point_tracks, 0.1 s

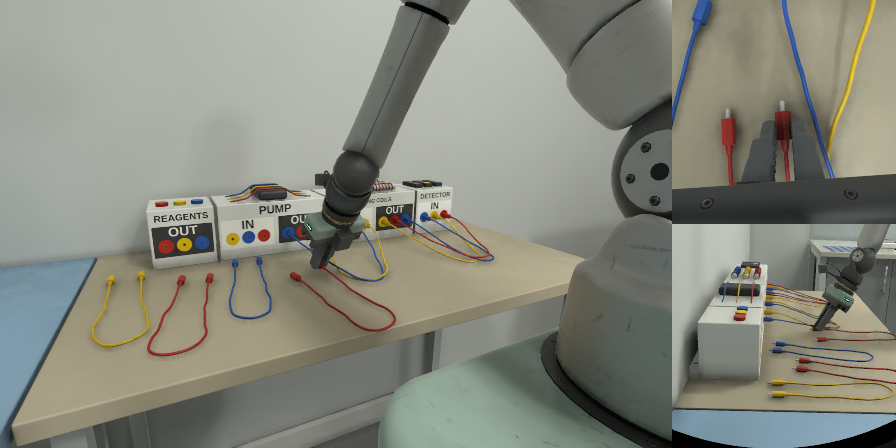R -33 76 736, -30 73 61, 81 -14 56, 12. Camera 1072, 1 -97 -25
0: (336.5, 216.6, 0.662)
1: (312.1, 261.4, 0.726)
2: (325.3, 258.3, 0.745)

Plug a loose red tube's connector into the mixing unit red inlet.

0: (336.1, 197.2, 0.652)
1: (314.8, 244.0, 0.720)
2: (323.2, 242.4, 0.731)
